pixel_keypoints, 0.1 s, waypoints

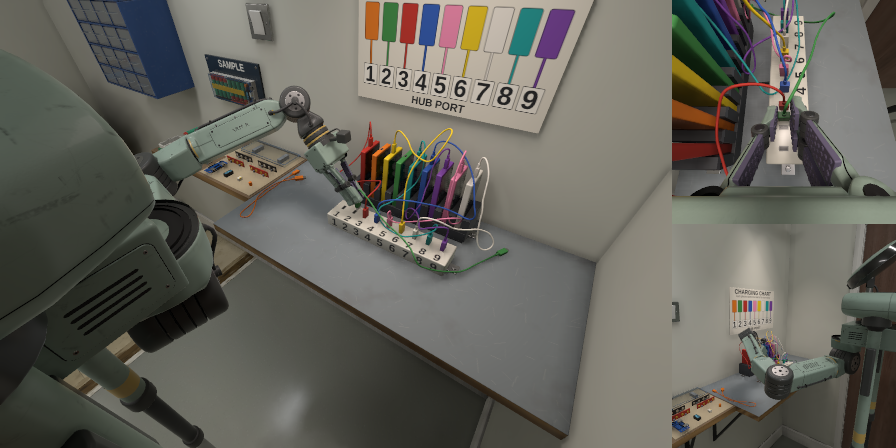R 47 -71 744, 57 80 19, -59 55 -59, 15. Base. Camera 534, -4 -75 -66

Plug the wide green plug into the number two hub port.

R489393505519451502513459509 B500500500
